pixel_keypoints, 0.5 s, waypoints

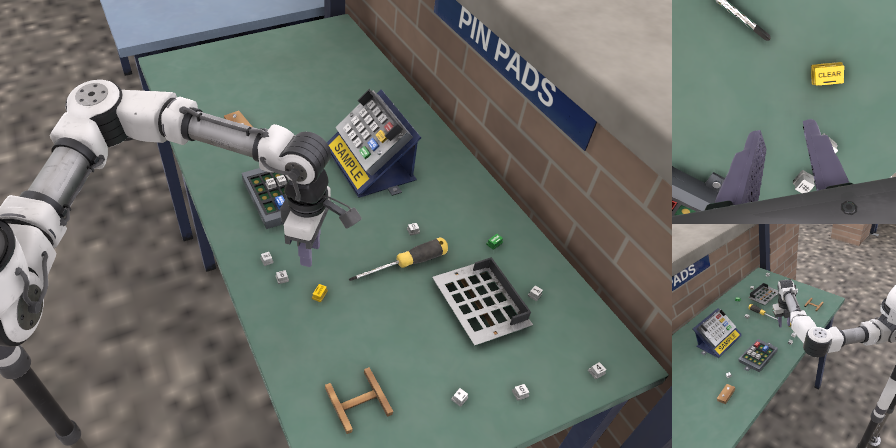R -47 50 1123, 0 68 73, -30 70 -65, 34. Base. Camera 913, 1 -68 -73

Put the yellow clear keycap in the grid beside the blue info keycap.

R481518473489569475475601475 B500500500
